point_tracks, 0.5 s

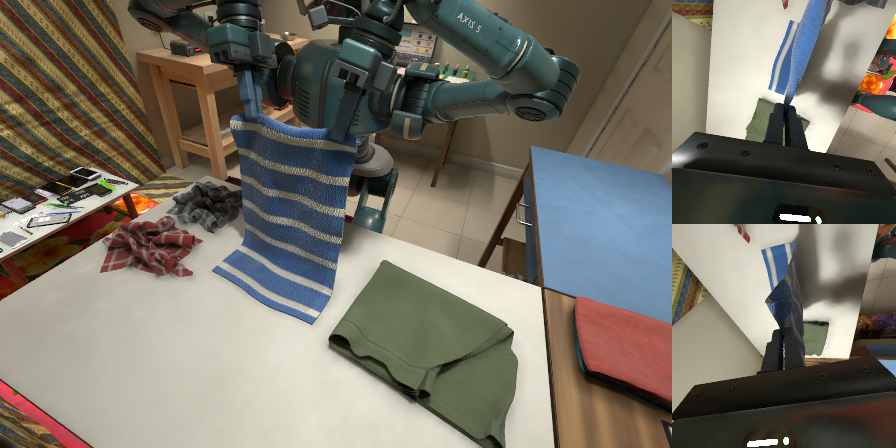R -143 -195 550, 8 96 28, 45 -29 84, 4. L 7 -145 499, -34 84 43, 33 -32 89, 5. Base. Camera 1275, 7 -78 -62
0: (241.0, 32.8, 0.516)
1: (247.7, 110.5, 0.540)
2: (257.2, 110.6, 0.560)
10: (369.1, 49.8, 0.448)
11: (341.8, 130.8, 0.510)
12: (336.8, 131.8, 0.488)
base: (0.000, 0.000, 0.000)

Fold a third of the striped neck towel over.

0: (254.0, 58.3, 0.559)
1: (261.9, 129.5, 0.589)
2: (270.3, 128.2, 0.609)
10: (373.1, 78.4, 0.487)
11: (348.6, 149.0, 0.556)
12: (343.6, 151.6, 0.535)
